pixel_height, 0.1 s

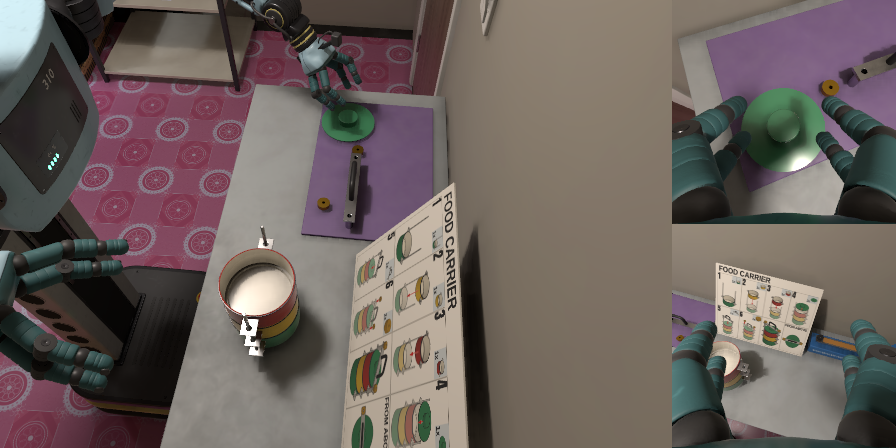R -227 462 203, 89 46 9, 16 -12 -98, 112, tips 19 -66 131, 19 66 131, -19 66 131, -19 -66 131. L 20 811 902, 61 73 -32, -46 0 -89, 64, tips 19 40 131, 19 -40 131, -19 -40 131, -19 40 131. Base. Camera 916, 0 83 55, 100 0 0

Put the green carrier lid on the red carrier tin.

R103309453 L348100083501500500501t500500500i500500500m500500500r500500500 B500500500
